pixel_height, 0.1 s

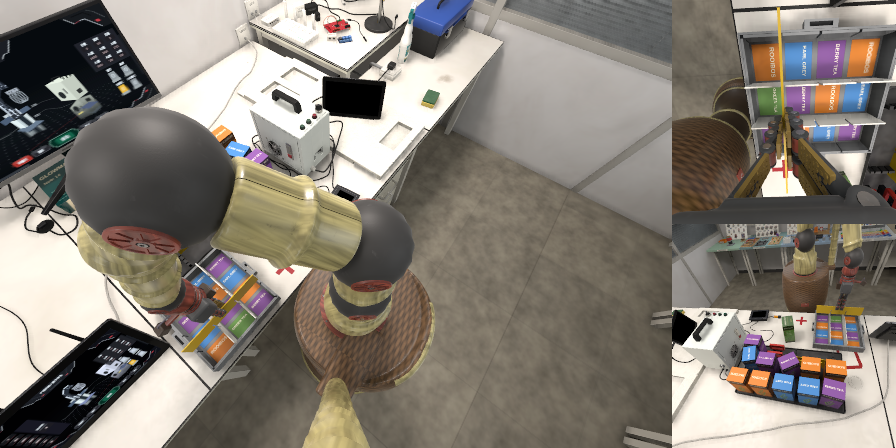R -336 813 126, 2 100 2, -79 0 61, 2. Base. Camera 955, 0 89 45, 100 0 0

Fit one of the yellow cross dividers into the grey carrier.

R219310136500500500498 B500500500
